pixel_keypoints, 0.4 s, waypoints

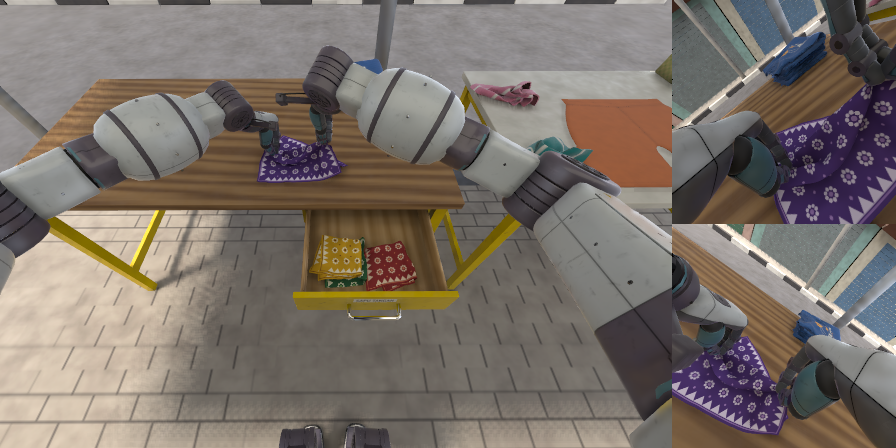R -37 -242 748, 0 57 82, -4 -82 57, 0, tips 21 58 149, 31 68 153, 5 69 153. L -206 -236 850, -1 56 83, -18 81 -55, 0, tips 21 -56 149, 29 -68 153, 6 -67 153. Base. Head 0 56. Camera 1409, 0 -56 -83

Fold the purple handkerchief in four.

R484311500t503514494i498487494m501495498 L427339496434392496436386496t502486494i500514494m500505498 B500500500 E500497
